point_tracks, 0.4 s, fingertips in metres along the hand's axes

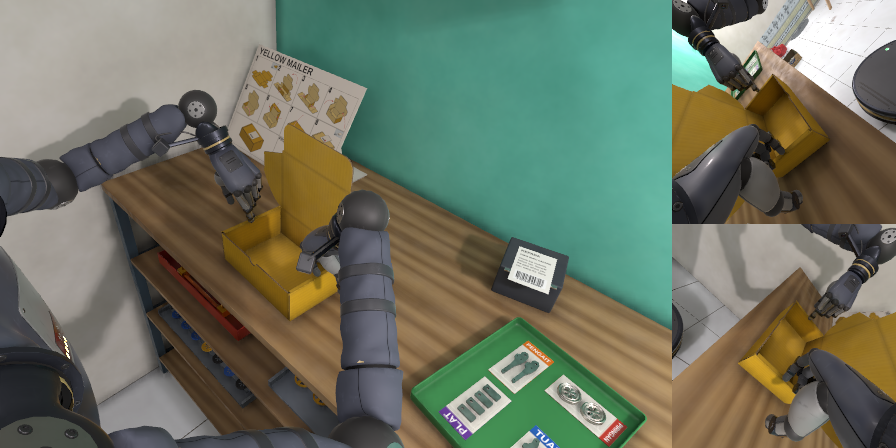R -16 100 831, 15 74 65, -69 -39 61, 35, tips 15 11 124, 14 77 124, 6 43 74, -10 40 66, -21 39 59. L -207 -34 988, 1 64 77, -68 -55 48, 38, tips 15 -11 124, 14 -84 125, 6 -44 74, -10 -40 66, -21 -39 60. Base. Camera 1501, 6 -79 -61
0: (314.6, 229.4, 0.753)
1: (336.9, 285.0, 0.815)
2: (316.3, 271.0, 0.848)
3 thumb: (0.015, 0.011, 0.124)
4 index: (0.014, 0.077, 0.124)
5 middle: (0.006, 0.043, 0.074)
6 ring: (-0.010, 0.040, 0.066)
7 little: (-0.021, 0.039, 0.059)
10: (228.5, 166.4, 0.896)
11: (231.4, 200.3, 1.002)
12: (247.0, 214.6, 0.975)
13 thumb: (0.015, -0.011, 0.124)
14 index: (0.014, -0.084, 0.125)
15 middle: (0.006, -0.044, 0.074)
16 ring: (-0.010, -0.040, 0.066)
17 little: (-0.021, -0.039, 0.060)
base: (0.000, 0.000, 0.000)

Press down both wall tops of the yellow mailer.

0: (316.5, 236.5, 0.768)
1: (339.9, 292.5, 0.824)
2: (317.8, 277.9, 0.862)
3 thumb: (0.015, 0.010, 0.124)
4 index: (0.016, 0.088, 0.126)
5 middle: (0.006, 0.044, 0.074)
6 ring: (-0.010, 0.040, 0.065)
10: (231.7, 173.9, 0.908)
11: (231.8, 205.4, 1.015)
12: (248.0, 221.6, 0.986)
14 index: (0.018, -0.093, 0.126)
15 middle: (0.006, -0.043, 0.074)
16 ring: (-0.011, -0.040, 0.066)
